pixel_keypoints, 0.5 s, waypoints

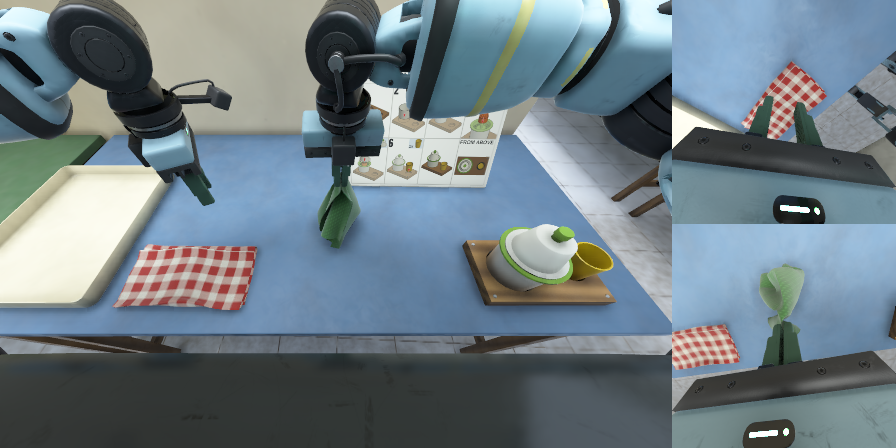R 9 -83 412, -1 50 87, 100 -3 2, 3. L -232 -59 394, -1 59 81, 44 73 -53, 30. Base. Head 0 54. Camera 495, 0 -59 -81

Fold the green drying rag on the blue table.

R506343500497431500511431500 L333388492381487502368464486 B500500500 E499500
